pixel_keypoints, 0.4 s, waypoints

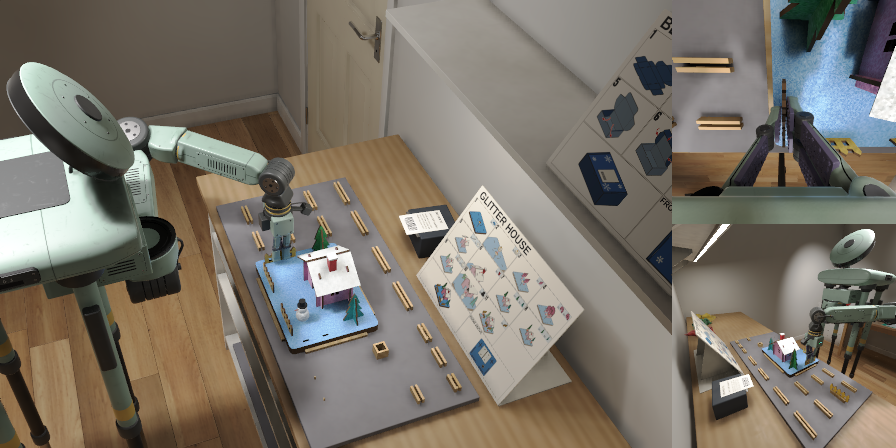R -142 73 1910, -2 74 67, 36 63 -69, 6. Base. Camera 1405, 2 -74 -67

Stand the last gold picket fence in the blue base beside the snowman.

R442486498442533500445546497
